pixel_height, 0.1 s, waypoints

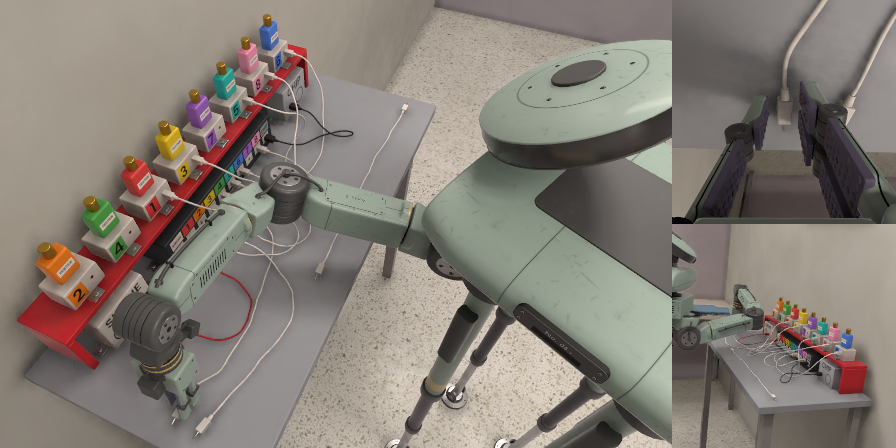R -279 862 258, -5 99 -15, 93 0 -37, 25. Base. Camera 894, 0 80 60, 100 0 0

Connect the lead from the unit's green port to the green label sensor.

R180400021500502500500 B500501500
